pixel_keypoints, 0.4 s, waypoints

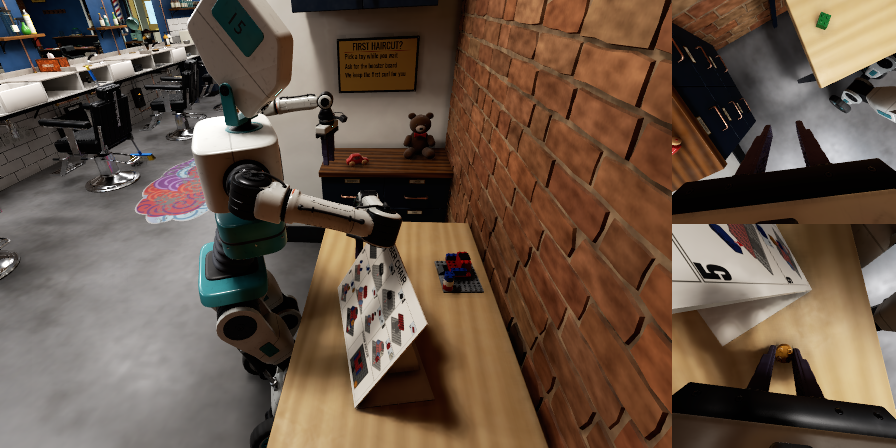R 99 154 1255, -1 89 46, -82 -27 51, 30. L -31 -284 1594, 5 85 53, -42 50 -76, 44. Base. Camera 819, -5 -85 -53

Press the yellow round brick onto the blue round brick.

R535510483537559487527553482 B500500500
